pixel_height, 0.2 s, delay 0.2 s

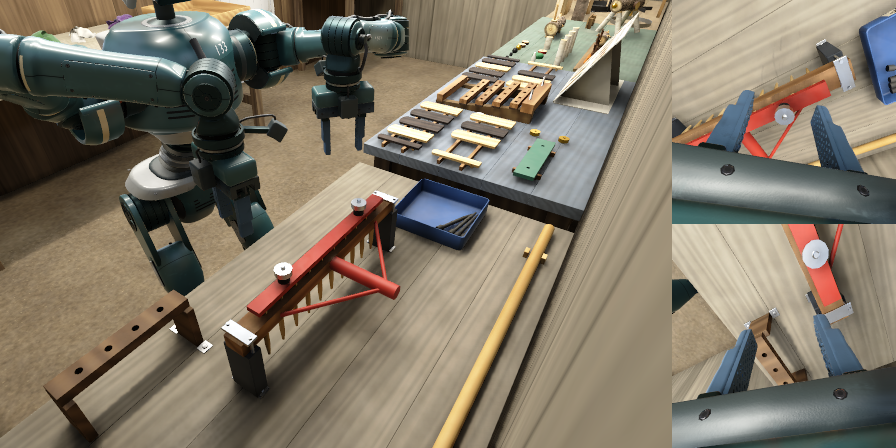R -161 404 537, 1 100 0, 64 -1 -77, 55. L 12 405 782, 1 100 0, 97 -1 26, 55. Base. Camera 702, 0 61 79, 100 1 0

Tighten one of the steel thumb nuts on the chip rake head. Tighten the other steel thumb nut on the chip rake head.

done
